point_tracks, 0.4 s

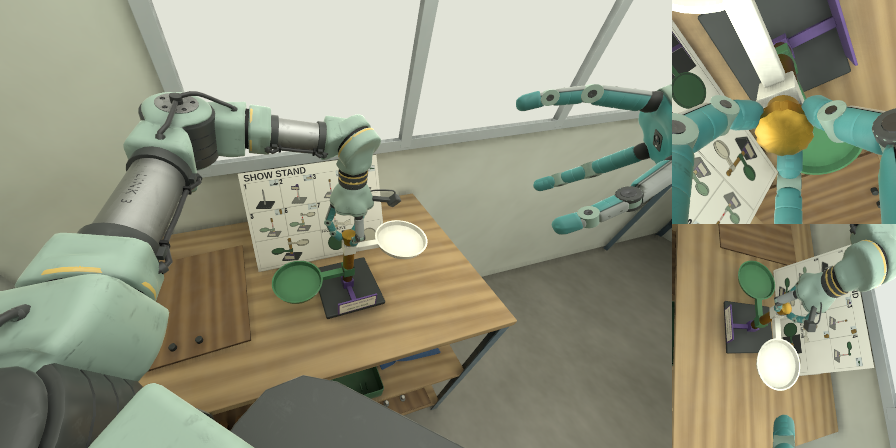R 252 -66 320, -80 22 56, 19 -79 58, 142, tips 0 -82 147, 71 41 147, -71 41 147. L 34 28 648, 0 76 65, 36 61 -71, 28, tips 0 22 146, 17 -14 145, -22 -8 146. Base. Head 25 42. Camera 1519, 0 -74 -67
0: (704.2, 125.2, 0.252)
1: (567.2, 221.8, 0.273)
2: (530.3, 128.1, 0.367)
3: (0.000, -0.082, 0.147)
4: (0.071, 0.041, 0.147)
5: (-0.071, 0.041, 0.147)
10: (351.0, 193.3, 0.570)
11: (352.9, 241.0, 0.631)
12: (345.1, 228.2, 0.666)
13: (0.000, 0.022, 0.146)
14: (0.017, -0.014, 0.145)
15: (-0.022, -0.008, 0.146)
base: (0.000, 0.000, 0.000)
head: (0.437, 0.732)

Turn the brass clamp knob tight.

0: (703.4, 124.8, 0.252)
1: (566.4, 221.7, 0.273)
2: (529.6, 127.9, 0.366)
10: (350.6, 184.1, 0.556)
11: (353.1, 235.1, 0.614)
12: (344.0, 220.2, 0.654)
13: (0.000, 0.026, 0.146)
14: (0.021, -0.016, 0.146)
15: (-0.026, -0.011, 0.146)
head: (0.440, 0.731)
